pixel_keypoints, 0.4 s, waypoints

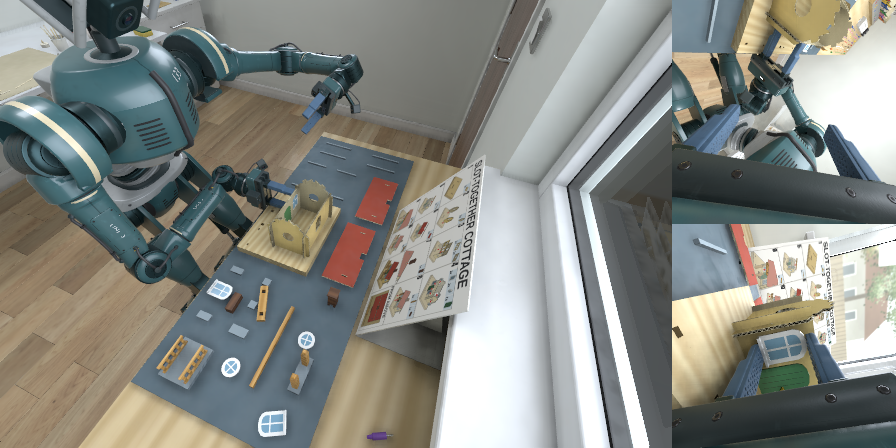R -127 -68 835, 93 31 -18, 7 -64 -76, 51. L -82 -287 844, -60 79 -14, 14 -6 -99, 100. Base. Camera 679, 5 -65 -76

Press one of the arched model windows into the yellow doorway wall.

R417444500455474496454451504 L496301500 B500500500
